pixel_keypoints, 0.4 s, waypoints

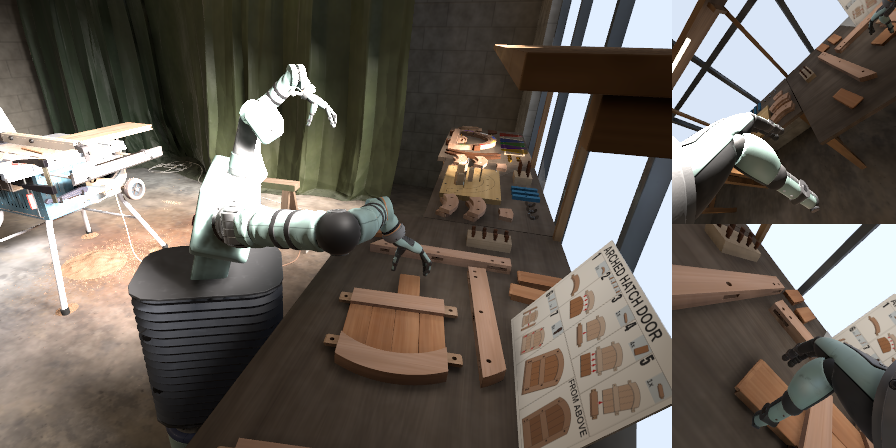R 210 129 1100, -1 90 43, 98 9 -15, 75, tips 12 -5 105, 18 83 105, 4 83 106. L -59 -389 1503, -2 90 43, -99 -7 11, 81, tips 13 10 103, 18 -89 104, 3 -90 105. Base. Camera 641, 1 -90 -43

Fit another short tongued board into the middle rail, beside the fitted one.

R564480566545536546577530579t500500500i500500500m500500500 L484302500 B500500500
